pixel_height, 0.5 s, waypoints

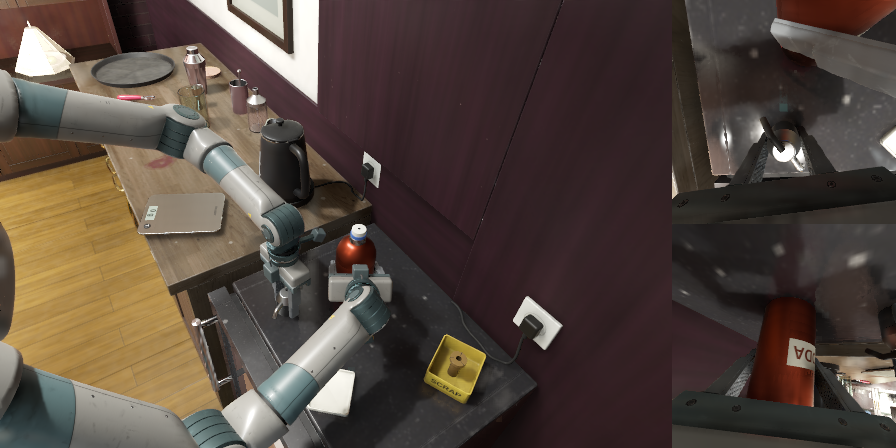R 77 765 685, -2 51 86, -100 0 -2, 90. L -82 838 624, 0 100 0, 63 0 -77, 49. Base. Camera 855, 3 68 74, 100 -4 0

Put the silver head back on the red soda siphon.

R353266090500500500490 L286291064500491500490 B500500500
